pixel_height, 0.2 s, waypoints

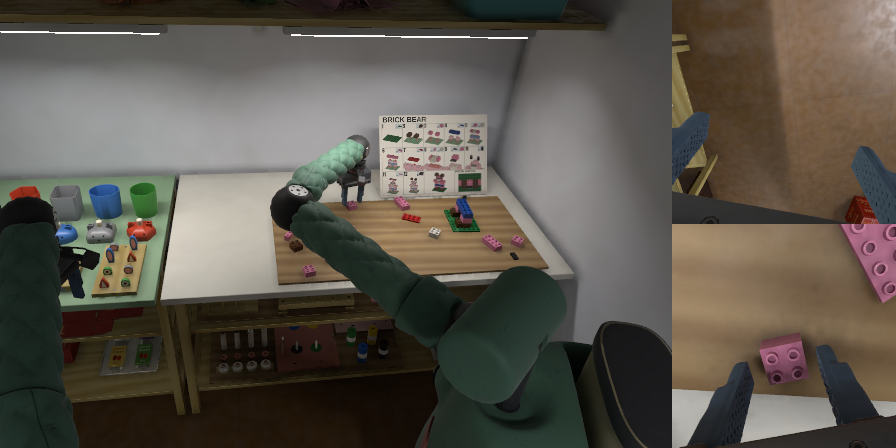R 115 1030 1588, 0 100 0, -90 0 -44, 50. L -474 745 713, 0 100 0, -18 0 -98, 110. Base. Camera 1071, 3 58 81, 100 -6 0

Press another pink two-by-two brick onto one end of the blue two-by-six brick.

R351203027 L059313326 B500500500
